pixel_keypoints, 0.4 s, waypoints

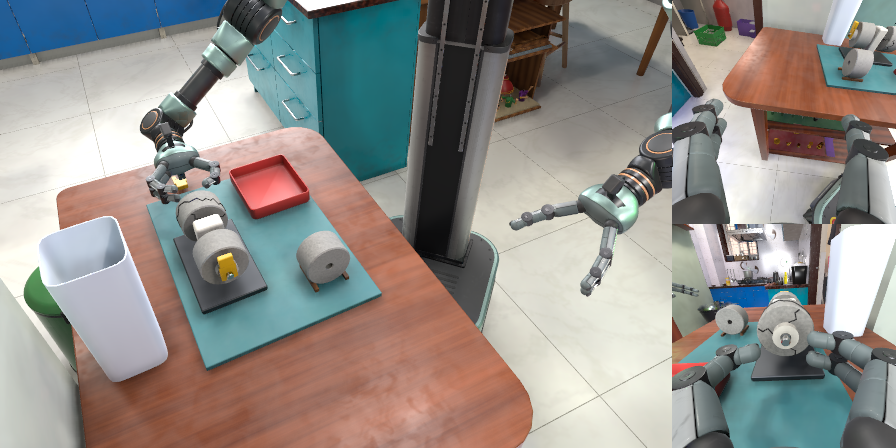R -276 -63 998, 45 63 -63, -89 33 -31, 45, tips 0 -32 129, 12 30 131, -12 30 131. L 344 45 827, -78 63 0, -50 -62 60, 126, tips 0 75 145, 12 -74 147, -12 -74 147. Base. Camera 731, -3 -72 -69

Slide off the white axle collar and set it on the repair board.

R347421477380467476346484475t500500500i500500500m500500500 L772470500 B500500500
